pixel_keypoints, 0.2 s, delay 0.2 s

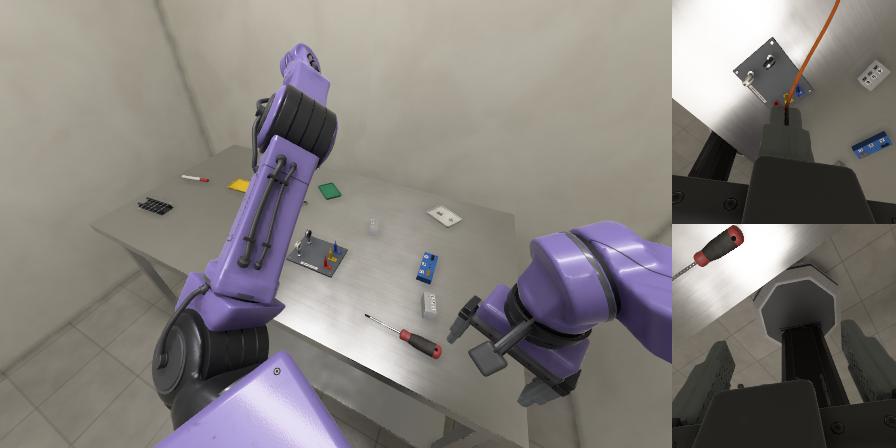R 220 197 357, 0 74 67, 64 51 -57, 94. L -79 -201 709, 1 76 65, 97 -18 19, 2. Base. Camera 653, 0 -74 -67

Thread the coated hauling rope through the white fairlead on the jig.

R696643499 L467327499473393499469394501 B500500611
